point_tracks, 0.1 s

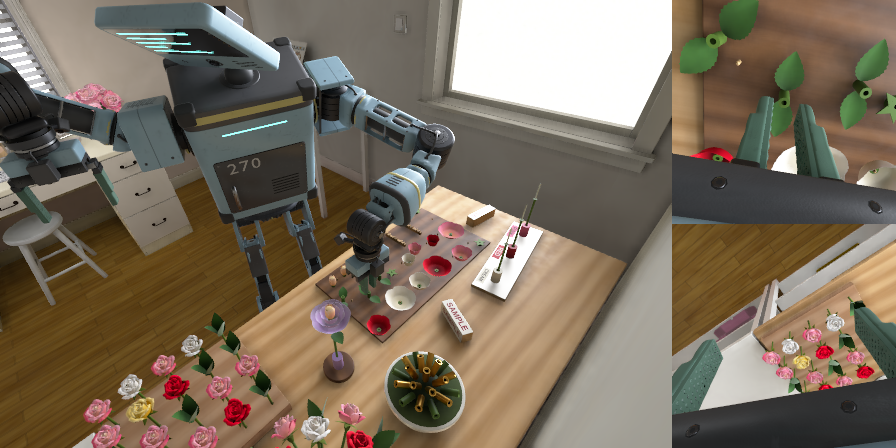R -498 -33 662, 9 77 63, 93 -30 23, 110. L 89 168 929, 9 77 63, 77 -45 45, 19. Base. Camera 780, -9 -77 -63
0: (39.1, 149.9, 0.586)
1: (40.8, 215.5, 0.647)
2: (114.5, 196.4, 0.677)
10: (366.4, 253.1, 0.853)
11: (372.8, 280.7, 0.938)
12: (362.3, 288.4, 0.920)
base: (0.000, 0.000, 0.000)

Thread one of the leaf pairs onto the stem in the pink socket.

0: (39.2, 149.7, 0.586)
1: (40.9, 215.3, 0.647)
2: (114.6, 196.3, 0.677)
10: (366.6, 257.5, 0.863)
11: (372.9, 284.5, 0.948)
12: (362.6, 292.2, 0.930)
